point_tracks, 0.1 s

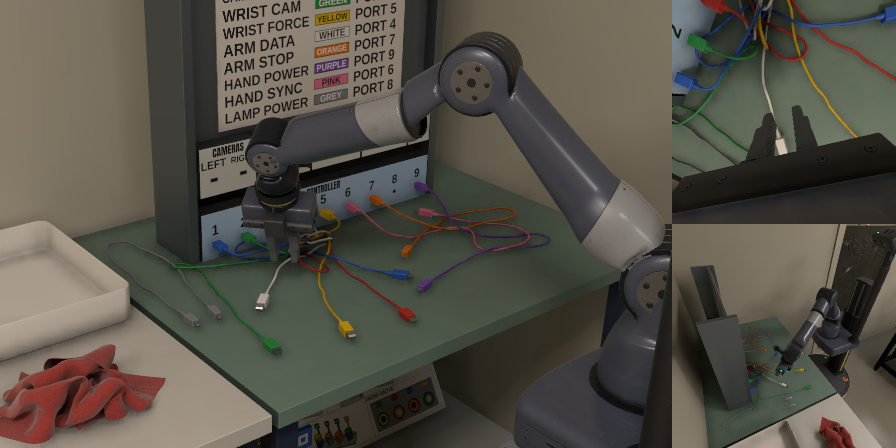R -83 47 1669, 4 72 70, 98 9 -15, 23. Base. Camera 795, 2 -91 -40
0: (277.7, 197.6, 1.585)
1: (271.0, 250.5, 1.672)
2: (296.6, 252.9, 1.665)
base: (0.000, 0.000, 0.000)

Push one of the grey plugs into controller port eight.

0: (259.2, 206.6, 1.548)
1: (246.8, 261.3, 1.631)
2: (273.7, 260.9, 1.634)
